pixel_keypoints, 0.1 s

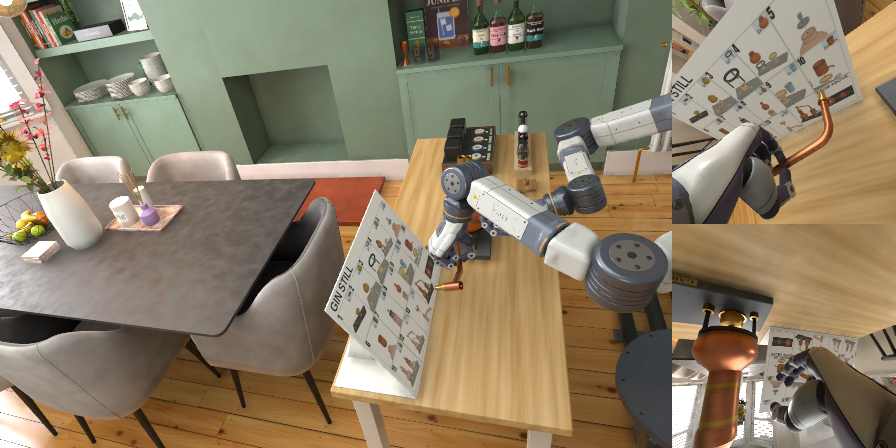R 388 -34 1148, -87 -32 38, -26 94 21, 30, tips 15 24 124, 24 69 125, 6 69 125, -10 40 66, -22 39 60. L 284 94 1026, 56 74 36, 82 -43 -38, 1, tips 18 -34 106, 19 -56 107, 6 -45 63, -10 -42 56, -22 -42 51. Base. Camera 899, -21 -79 -58

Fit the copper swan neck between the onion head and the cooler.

R697518495653476480644508486t500500500i499500500m500500500r500500500l500500499 L598502500626558501620562499t501493496i502508495m500500500r500501501l500500500 B500500500
